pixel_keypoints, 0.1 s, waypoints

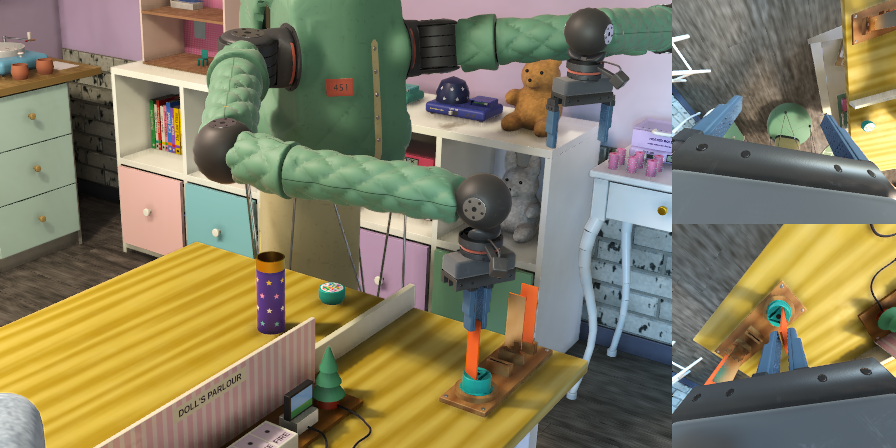R 227 159 1623, -1 93 36, -91 14 -39, 11. L 471 -167 1945, -1 93 36, -92 13 -37, 110. Base. Camera 873, 1 -93 -36

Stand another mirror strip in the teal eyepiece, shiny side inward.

R644519498646620497633624498 L745280500711375500766365500 B500500500
